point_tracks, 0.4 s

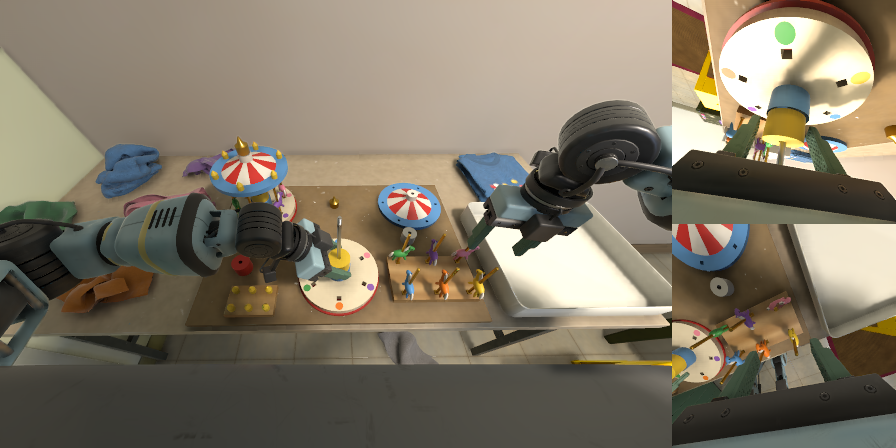R 296 39 414, -1 62 78, 98 14 -11, 70. L 9 83 506, 63 34 70, -26 -75 61, 64. Base. Head 0 51. Camera 534, 0 -62 -78
0: (543.0, 197.9, 0.320)
1: (469.9, 240.4, 0.419)
2: (521.7, 247.8, 0.409)
10: (299.6, 244.9, 0.422)
11: (334.0, 244.4, 0.532)
12: (344.2, 276.3, 0.480)
base: (0.000, 0.000, 0.000)
head: (0.000, 0.898)

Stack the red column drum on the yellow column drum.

10: (285.6, 243.4, 0.408)
11: (324.0, 243.3, 0.517)
12: (333.4, 276.0, 0.466)
